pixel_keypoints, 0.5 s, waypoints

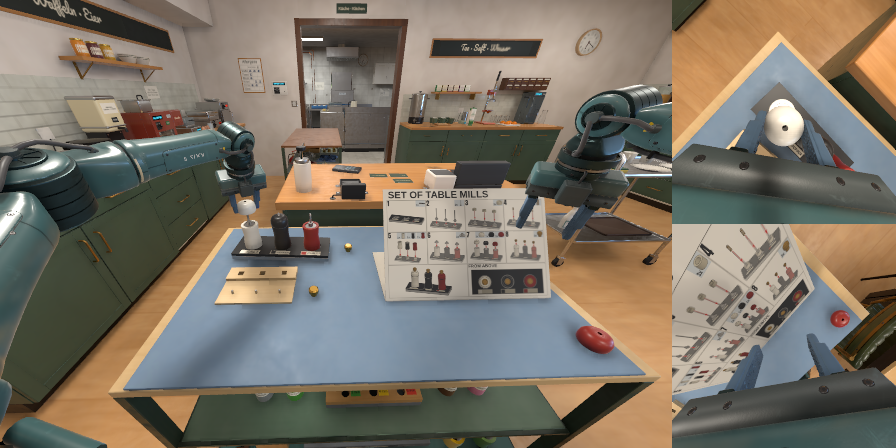R 413 5 445, 10 77 62, 83 29 -48, 62. L -260 -52 646, -20 63 75, 85 -27 45, 48. Base. Camera 1310, 0 -86 -51

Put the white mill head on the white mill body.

R740419499 L405430534420473526399481534 B500500500
